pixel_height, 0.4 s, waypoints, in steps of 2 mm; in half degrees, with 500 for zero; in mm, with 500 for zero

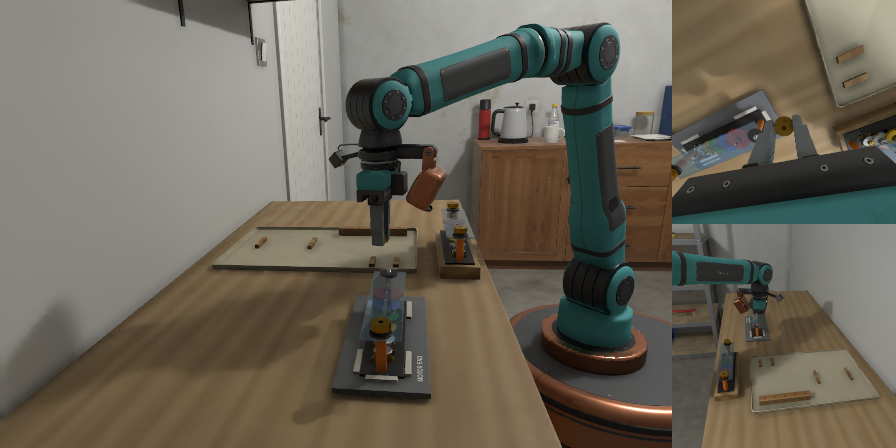R 68 248 779, 0 100 0, 37 0 93, 24. Camera 1160, -1 27 96, 100 5 0

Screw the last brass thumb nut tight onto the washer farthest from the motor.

R387245456499423500476
